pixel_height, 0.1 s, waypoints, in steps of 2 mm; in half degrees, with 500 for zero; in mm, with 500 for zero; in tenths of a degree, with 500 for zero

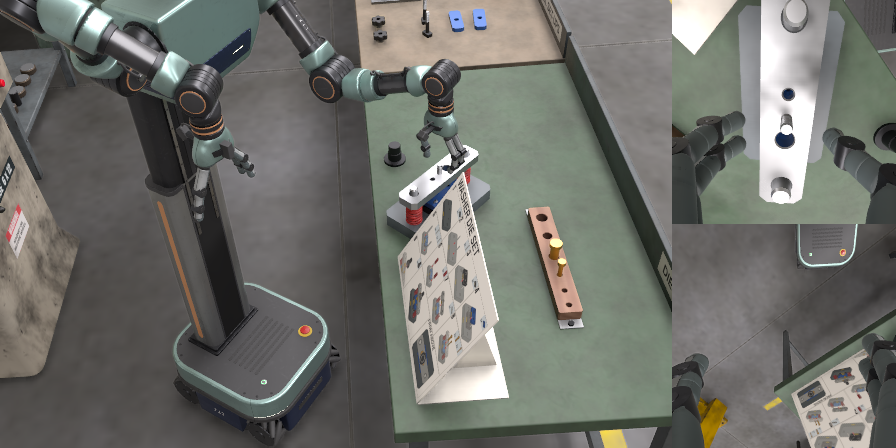R -291 998 1126, 0 100 0, 54 0 84, 126, tips 0 -75 146, 12 74 147, -12 74 147. L 168 1262 1499, 1 100 -2, -72 2 70, 66, tips 0 42 145, 12 -41 147, -12 -41 147. Base. Camera 2358, -5 70 71, 100 7 0

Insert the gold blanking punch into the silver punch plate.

R222190680500500500500i500500500m500500500 L443155561499490499477t500488500i500512499m500511500 B500499500
